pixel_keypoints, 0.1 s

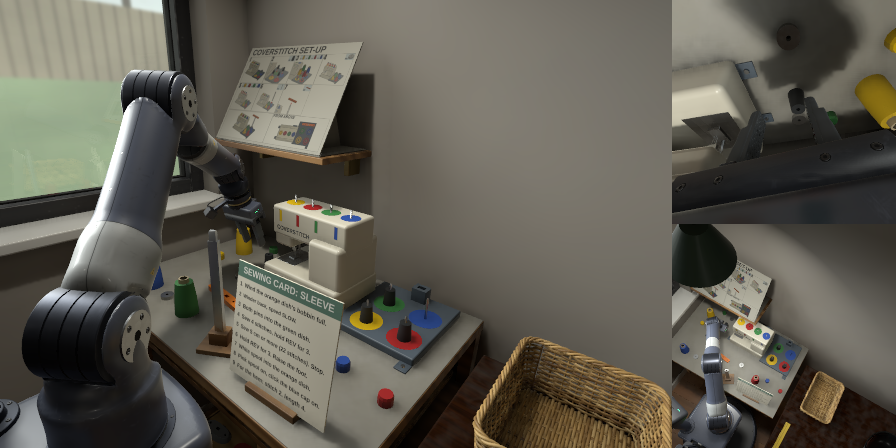R -234 44 1068, 18 82 54, -83 -17 53, 48. Base. Camera 520, 4 -94 -33

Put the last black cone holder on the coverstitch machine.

R414470537434525538417518535 B500500500
